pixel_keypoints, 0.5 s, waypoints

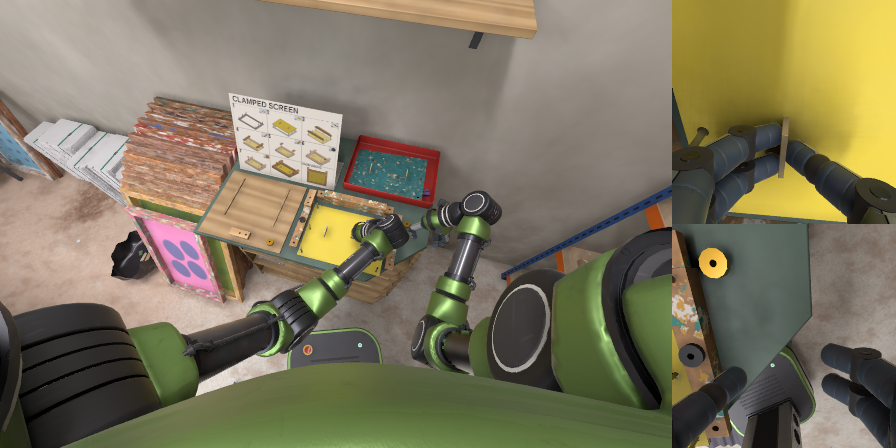R 298 49 847, 0 47 88, 96 25 -13, 51, tips 0 -34 145, 12 34 147, -12 34 147. L 104 60 912, 10 25 96, -96 -24 16, 0, tips 0 8 145, 12 -9 146, -12 -8 146. Base. Head -5 62. Camera 859, 0 -47 -88

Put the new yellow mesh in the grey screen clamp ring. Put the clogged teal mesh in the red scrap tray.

R600495500575515501599526500t500500500i500500500m500500500 L530497450521506460537514452t500523500i500479500m500479500 B500500500 E503501
